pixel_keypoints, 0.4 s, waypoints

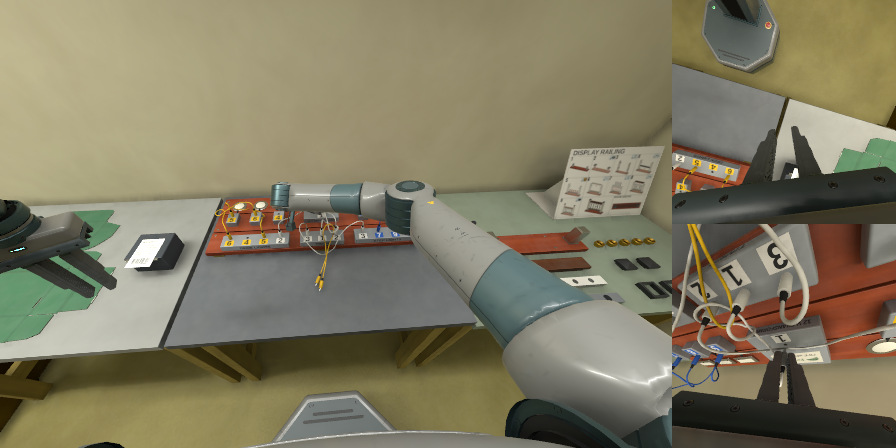R -66 -67 874, 31 3 95, -90 -31 31, 11. L -486 127 458, 0 69 73, -87 35 -34, 26. Base. Camera 683, 0 -69 -73

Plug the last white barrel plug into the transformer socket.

R467469504484475502480472499 L208539499 B500500500
